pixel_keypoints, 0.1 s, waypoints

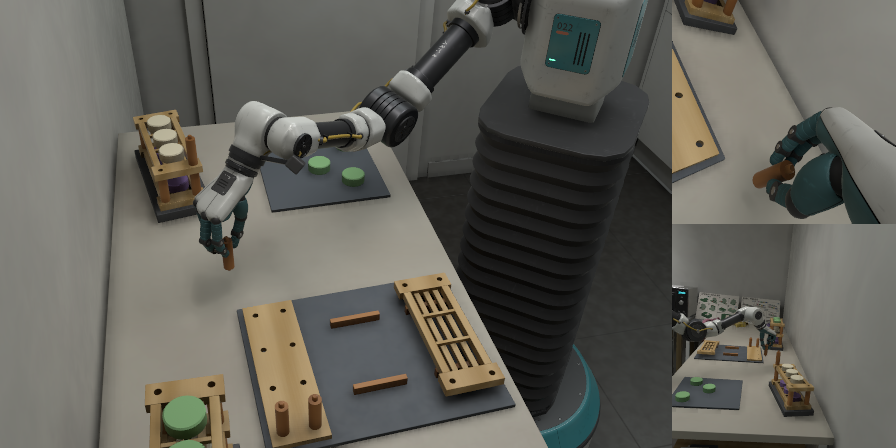R -195 39 1246, -5 81 58, -65 42 -64, 12, tips 15 31 124, 24 58 125, 6 58 125, -10 42 56, -22 41 52. Base. Camera 912, 1 -79 -61

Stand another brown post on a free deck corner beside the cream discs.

R363401527372481523364487531t501511497i499495498m500495498r500499500l501499501 B500501500
